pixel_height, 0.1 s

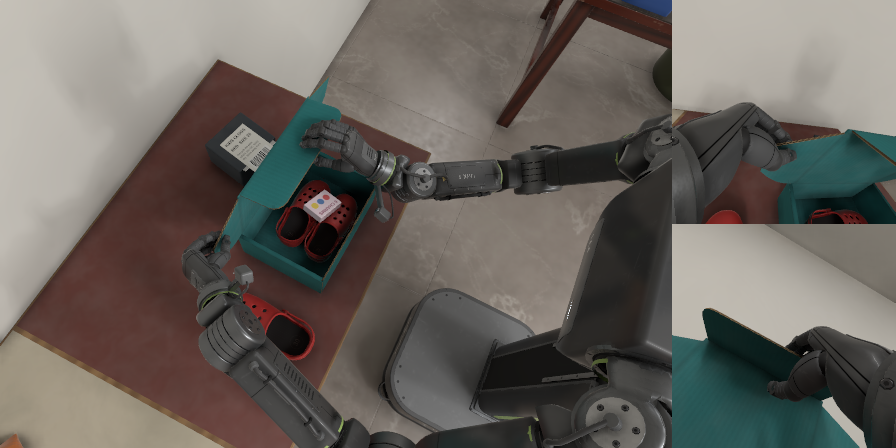R -6 685 411, -96 22 16, -21 -97 11, 32, tips 13 20 105, 17 65 105, 4 64 105, -10 65 101, -23 65 91. L -156 725 262, 24 54 81, 96 0 -28, 0, tips 12 -30 104, 17 -42 104, 3 -44 105, -11 -46 103, -24 -47 92. Base. Camera 966, 5 93 37, 100 -6 0

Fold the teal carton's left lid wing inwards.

R320144320495500495496t500500500i500496500m500494500r500496501l499498501 L218237242500500500500t504486494i500502499m501503499r501505498l500501500 B500500500
